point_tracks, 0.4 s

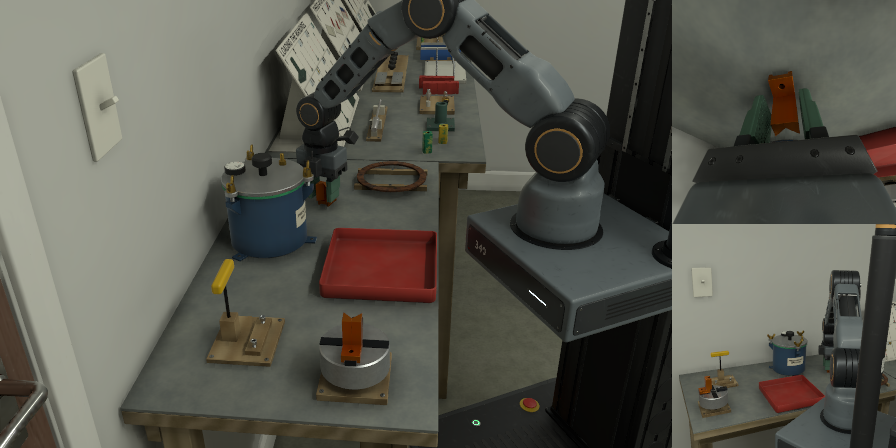R -27 -69 1465, 4 87 49, 87 20 -44, 36. Base. Camera 679, -4 -87 -48
0: (319.6, 139.4, 1.407)
1: (311.3, 188.7, 1.478)
2: (333.9, 193.4, 1.453)
base: (0.000, 0.000, 0.000)

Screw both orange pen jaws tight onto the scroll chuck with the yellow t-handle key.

0: (319.6, 139.2, 1.407)
1: (318.4, 190.0, 1.470)
2: (326.6, 191.7, 1.461)
